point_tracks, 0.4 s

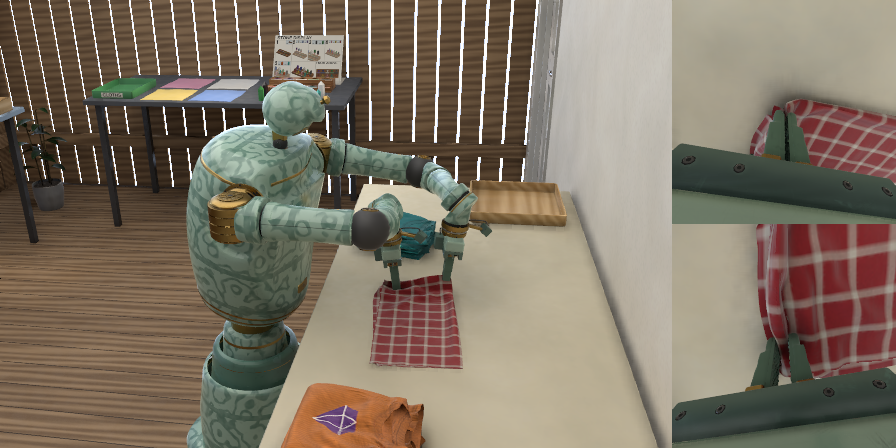R 161 158 1894, 16 92 35, -5 36 -93, 13. L 289 134 1852, -9 91 40, -6 39 -92, 2. Base. Camera 919, -3 -92 -40
0: (389.1, 241.3, 1.852)
1: (395.0, 279.5, 1.910)
2: (395.4, 285.0, 1.879)
10: (452.7, 232.5, 1.804)
11: (445.8, 276.2, 1.841)
12: (445.1, 272.3, 1.862)
base: (0.000, 0.000, 0.000)

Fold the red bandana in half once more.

0: (389.2, 242.8, 1.853)
1: (395.1, 282.2, 1.903)
2: (395.3, 285.5, 1.885)
10: (452.8, 232.6, 1.804)
11: (445.8, 276.1, 1.842)
12: (445.2, 272.6, 1.861)
